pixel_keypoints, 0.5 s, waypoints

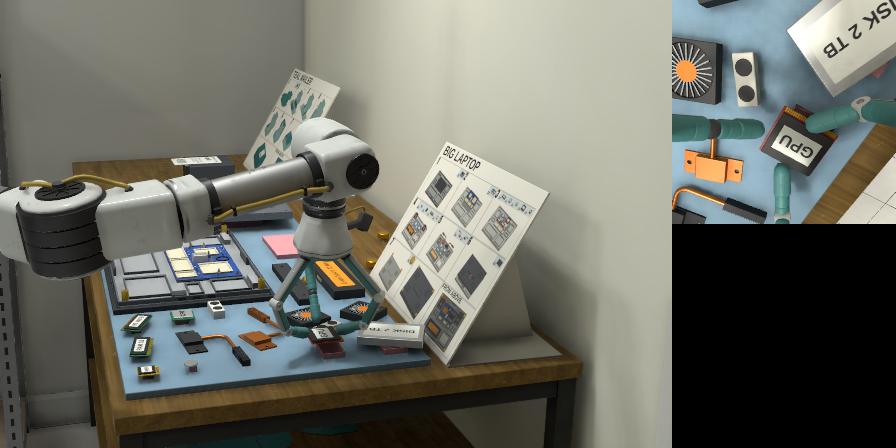R -23 173 1382, -4 93 35, 24 35 -90, 41, tips 0 -25 166, 26 12 168, -25 13 167. Base. Camera 553, 1 -96 -27

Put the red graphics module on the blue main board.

R463526531467627525461648535t500500500i495499498m505499498 B500500500
